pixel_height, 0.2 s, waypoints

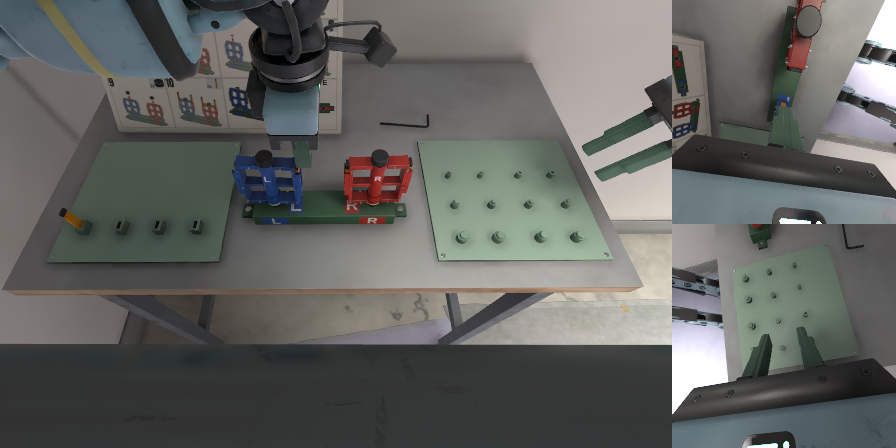R 369 345 303, -62 79 0, -1 -1 100, 36. L -42 313 279, 0 100 1, 0 1 -100, 0. Base. Head 0 60. Camera 440, 0 87 50, 100 0 0

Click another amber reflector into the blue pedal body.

R600158095500499500500 L302160120498501499500 B499500500 E500500
